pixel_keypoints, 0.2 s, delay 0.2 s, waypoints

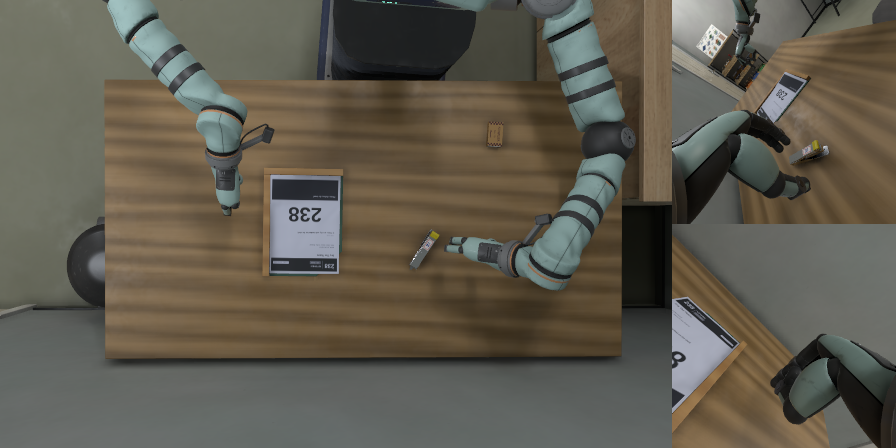R -197 -42 1192, -4 25 97, -7 96 -25, 0, tips 18 37 68, 15 40 105, 5 37 63. L 259 44 1193, -5 1 100, 99 13 4, 44, tips 12 -11 104, 18 -67 105, 3 -67 106. Base. Camera 1313, 2 1 -100

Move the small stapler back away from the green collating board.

R391438500400459500399474500t501501502i500500500m500500500 L677525493672520494637528493t500500500i501500500 B500500500
